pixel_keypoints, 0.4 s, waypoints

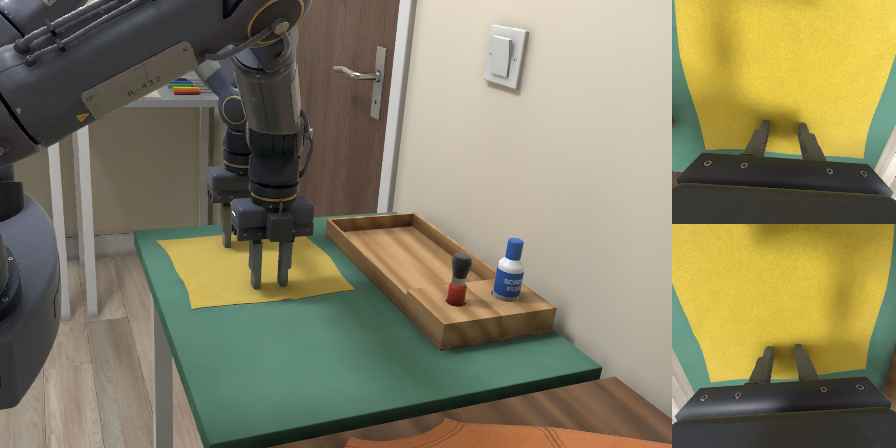R -99 80 1004, -8 93 36, 92 -7 38, 30. L -158 24 1138, -8 93 35, -92 7 -38, 40. Base. Camera 455, 8 -93 -36

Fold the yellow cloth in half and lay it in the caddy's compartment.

R438470499422585501446581496 L409419498394524501418521495 B500500500
